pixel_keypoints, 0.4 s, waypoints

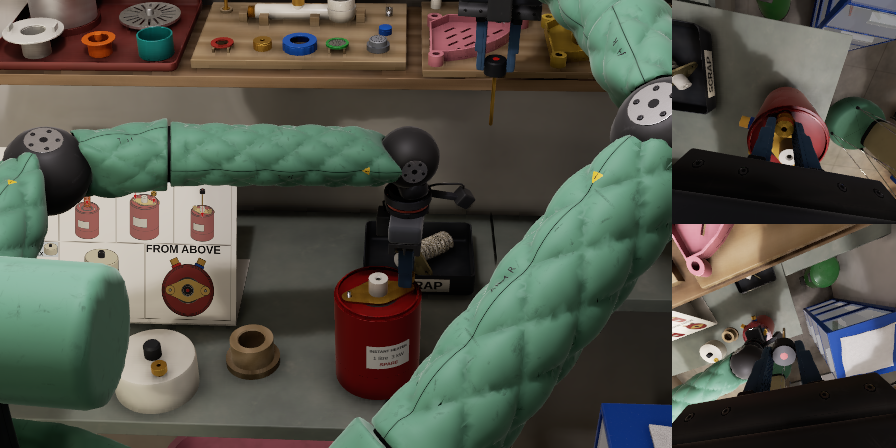R 224 -229 1476, 1 82 57, 98 9 -15, 30. L 108 76 1621, 2 82 57, -13 56 -82, 24. Camera 1182, -2 -82 -57

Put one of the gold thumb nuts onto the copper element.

R664140500651255498665257501 L570479502567581508568570496
